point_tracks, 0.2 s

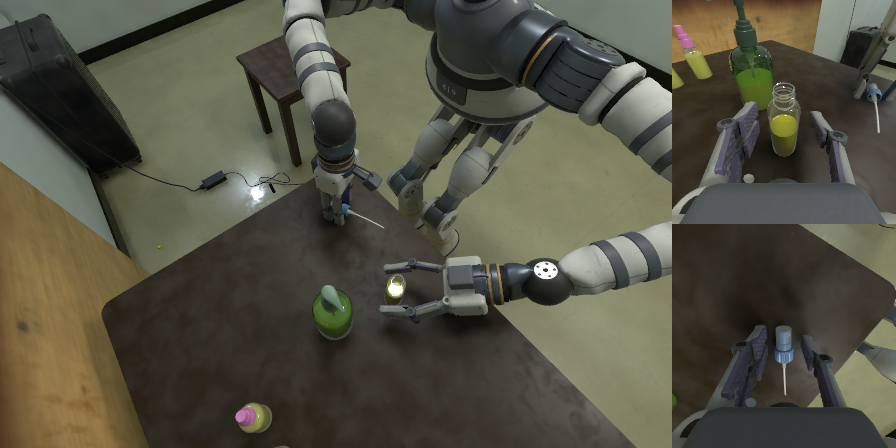R 9 -38 736, 5 51 86, 49 -77 42, 44. L 100 115 603, -90 13 41, 10 -86 50, 66. Camera 632, -5 -51 -86
0: (336.4, 168.7, 0.633)
1: (331.9, 216.3, 0.722)
2: (346.4, 193.9, 0.749)
10: (464.9, 284.9, 0.553)
11: (392.7, 266.2, 0.624)
12: (391.7, 313.3, 0.582)

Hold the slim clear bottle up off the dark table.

0: (336.4, 168.6, 0.633)
1: (335.4, 210.9, 0.729)
2: (343.1, 199.0, 0.743)
10: (464.7, 284.6, 0.553)
11: (392.3, 276.5, 0.614)
12: (391.7, 301.6, 0.591)
